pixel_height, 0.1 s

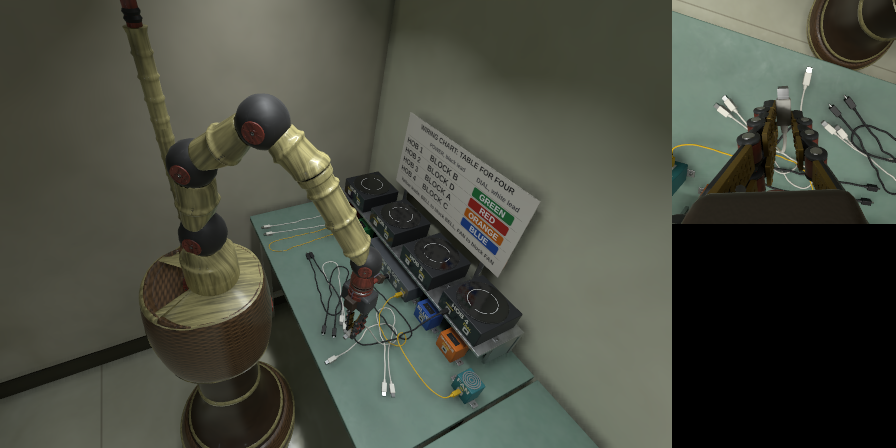R 114 923 594, -2 100 -5, -71 2 70, 15. Base. Camera 1164, 4 65 76, 100 -7 0

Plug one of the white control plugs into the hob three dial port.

R355315302501472501485 B500500500
